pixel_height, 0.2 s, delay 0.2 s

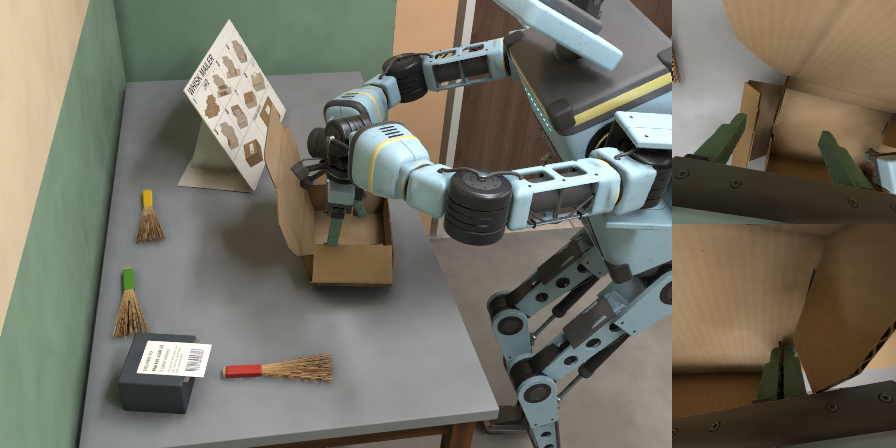R 81 1039 1441, 37 92 12, -32 0 95, 3. L 16 908 1206, -13 99 2, -1 -2 100, 85. Base. Camera 1062, 1 60 80, 100 -2 0

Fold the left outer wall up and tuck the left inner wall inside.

R360210019499500498501 L330245099496499501490 B500500500
